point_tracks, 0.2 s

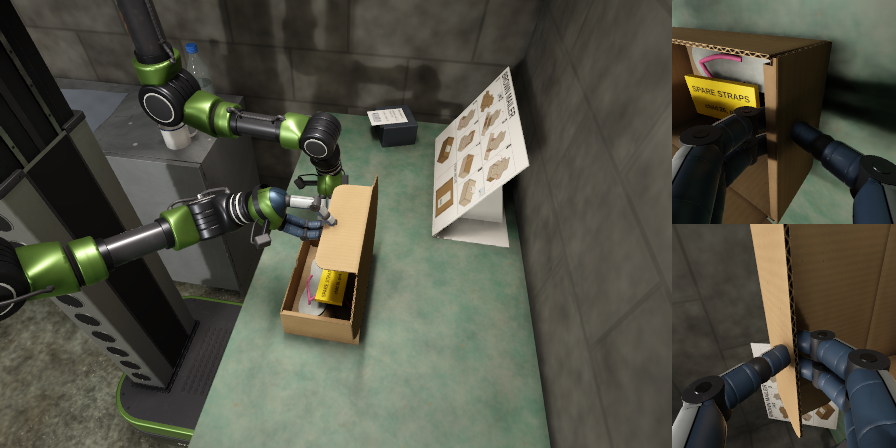R -11 -3 758, 96 23 16, -27 60 75, 0, tips 0 -3 141, 12 10 146, -12 10 146. L -11 14 969, 2 97 26, 23 -25 94, 5, tips 0 14 142, 12 -8 145, -12 -8 146. Base. Camera 804, 0 -66 -75
0: (266.0, 206.2, 0.739)
1: (330.5, 218.2, 0.751)
2: (327.8, 224.6, 0.766)
3: (0.000, -0.003, 0.141)
4: (0.012, 0.010, 0.146)
5: (-0.012, 0.010, 0.146)
10: (329.4, 179.2, 0.938)
11: (331.8, 227.6, 0.980)
12: (329.3, 230.4, 0.957)
13: (0.000, 0.014, 0.142)
14: (0.012, -0.008, 0.145)
15: (-0.012, -0.008, 0.146)
base: (0.000, 0.000, 0.000)

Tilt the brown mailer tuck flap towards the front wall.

0: (268.0, 224.3, 0.775)
1: (330.7, 228.0, 0.771)
2: (329.8, 234.6, 0.786)
3: (0.000, 0.022, 0.127)
4: (0.012, -0.015, 0.132)
5: (-0.012, -0.016, 0.131)
10: (329.3, 179.3, 0.940)
11: (331.4, 227.9, 0.979)
12: (329.4, 230.1, 0.960)
13: (0.000, -0.012, 0.129)
14: (0.012, 0.016, 0.132)
15: (-0.012, 0.017, 0.131)
